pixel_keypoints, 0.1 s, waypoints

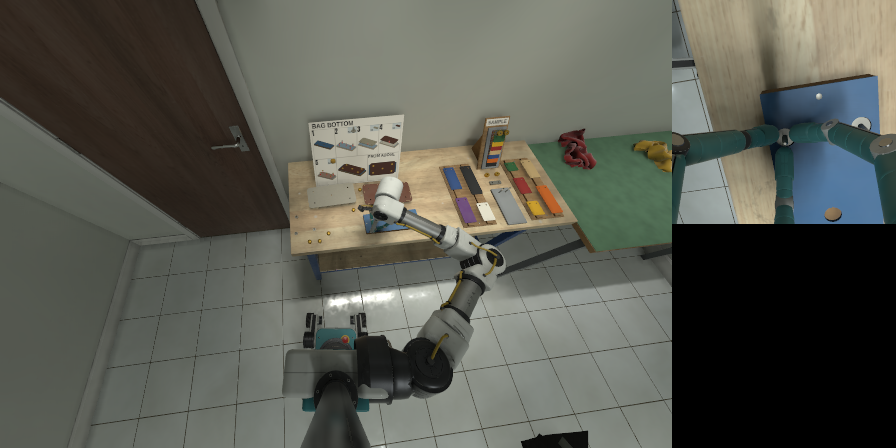R 176 18 1002, 0 44 90, 53 -76 37, 10, tips 0 -11 199, 10 6 200, -10 6 200. Base. Camera 1781, 0 -44 -90

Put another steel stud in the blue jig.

R543486499535511497541499502t500497500i503502500m498502500 B499500500
